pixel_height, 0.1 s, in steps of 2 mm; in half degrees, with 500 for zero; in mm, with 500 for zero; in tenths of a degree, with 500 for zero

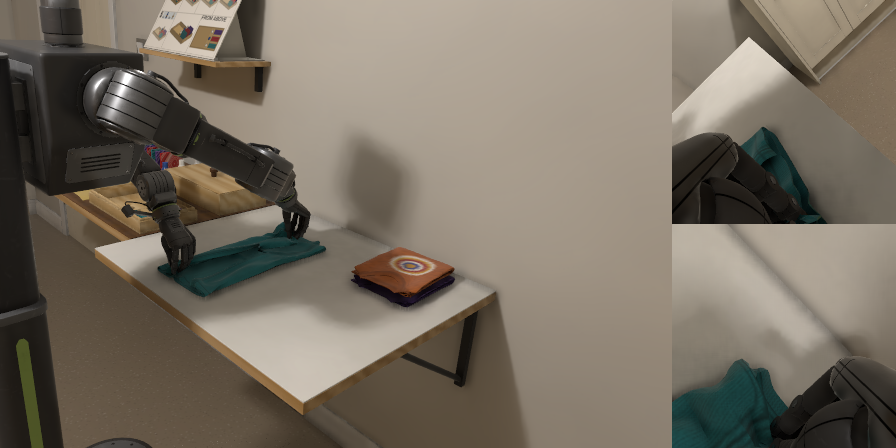R -85 579 1433, -6 100 -6, 63 9 77, 0, tips 13 35 105, 18 44 106, 4 42 106, -11 38 102, -24 40 92. L -340 584 1186, 0 100 0, -72 0 70, 0, tips 12 -32 105, 18 -43 106, 3 -40 106, -10 -38 103, -23 -40 92. Base. Camera 1385, 2 35 94, 100 -7 0

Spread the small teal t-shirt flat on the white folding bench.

R290233403t501510493i499498498m500504498r499510501l500511500 L174267401t502488493i500501498m500494498r499489500l499490501 B500500500
